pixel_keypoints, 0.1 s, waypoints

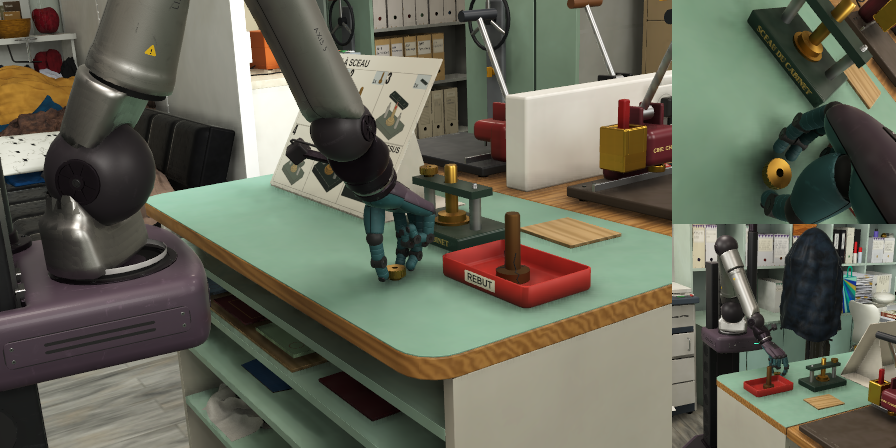R 80 56 1136, 6 96 27, 63 -24 74, 38, tips 15 20 124, 24 73 125, 6 73 125, -10 40 66, -21 39 59. Camera 382, -7 -96 -27

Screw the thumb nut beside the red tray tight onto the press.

R553437501544573499570554502t499499499i500500500m500501500r500500499l500501499
